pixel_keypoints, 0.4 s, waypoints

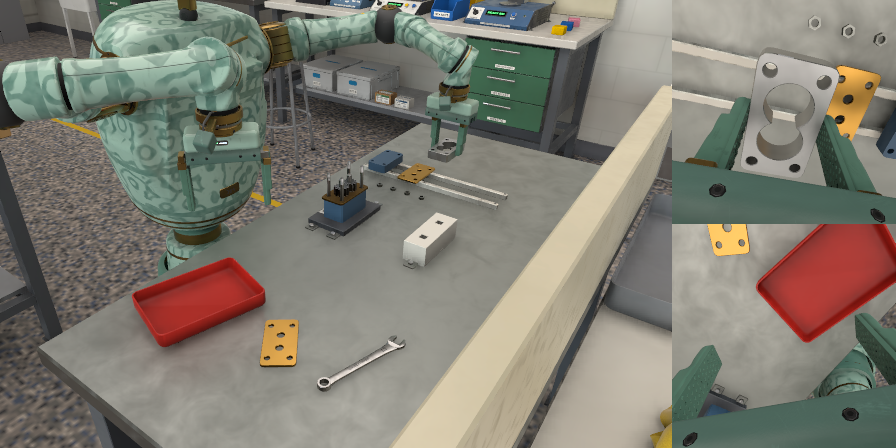R -173 -41 876, 0 86 51, -99 9 -14, 110. L 268 -186 1304, -1 86 51, -80 -31 51, 54. Base. Camera 629, 0 -86 -51

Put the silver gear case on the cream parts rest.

R385357500 L619343528602408524625417529 B500500500
